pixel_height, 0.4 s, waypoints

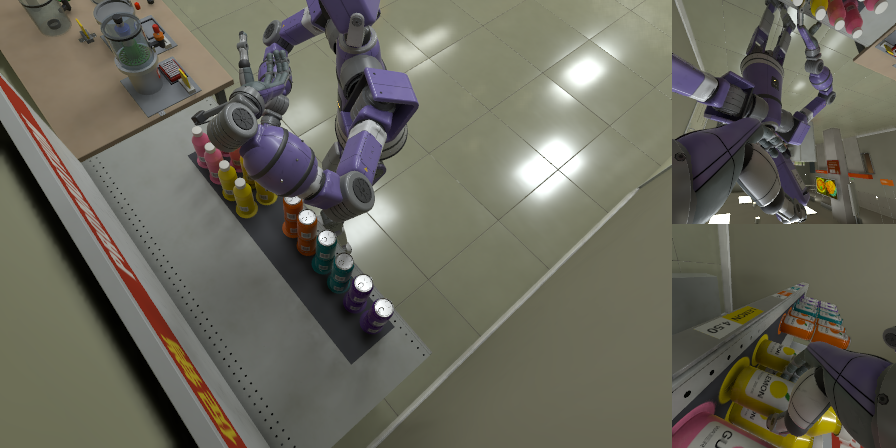R -194 1137 733, -72 36 -59, 64 3 -77, 47, tips 16 15 124, 21 77 126, 4 78 125, -13 78 121. L -115 609 674, -8 -35 93, -53 -78 -34, 77, tips 15 -1 125, 21 -92 125, 4 -93 126, -12 -93 122. Base. Camera 1214, 6 90 42, 100 -7 0

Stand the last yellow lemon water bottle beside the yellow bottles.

R252166068500500500485t499529493i499485497m500490498r500496499 L258048606t500500500i500500500m500500500r500500500 B500500500
